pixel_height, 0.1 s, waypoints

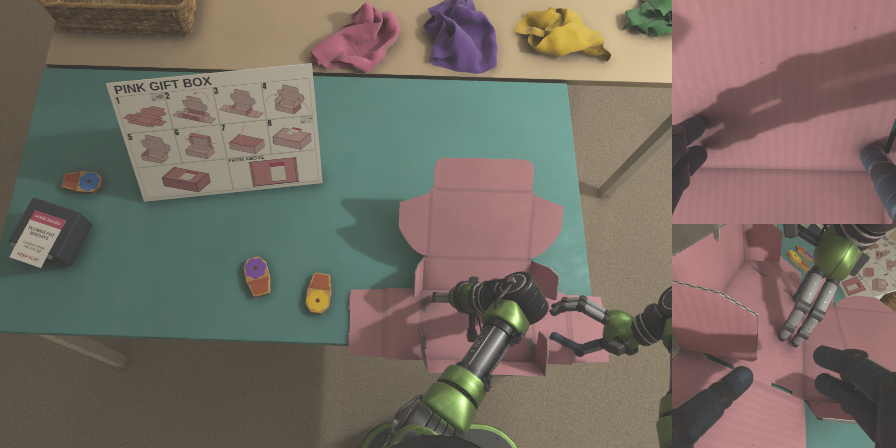R 453 1236 256, -88 40 25, -9 -66 75, 45, tips 0 -32 145, 12 30 147, -12 30 147. L 271 1290 312, 4 99 17, -99 2 13, 117, tips 0 68 146, 12 -67 147, -12 -66 146. Base. Camera 1309, 0 93 36, 100 0 0

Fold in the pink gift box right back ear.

R570287074508517489501t500499501i500500500m500500500 L460303010500499501485t500496500i500502501m500500501 B500499500
